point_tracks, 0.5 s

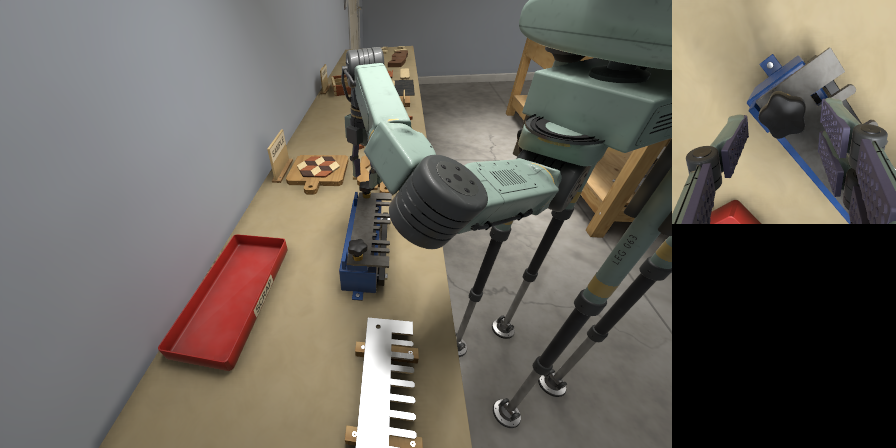R 77 -126 763, 8 76 65, 70 42 -58, 54. Base. Camera 565, -8 -76 -65
0: (364.6, 127.3, 0.685)
1: (354.6, 168.5, 0.784)
2: (376.6, 178.0, 0.741)
base: (0.000, 0.000, 0.000)

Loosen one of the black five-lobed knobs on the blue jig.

0: (364.8, 140.0, 0.706)
1: (355.1, 178.7, 0.804)
2: (376.6, 188.4, 0.762)
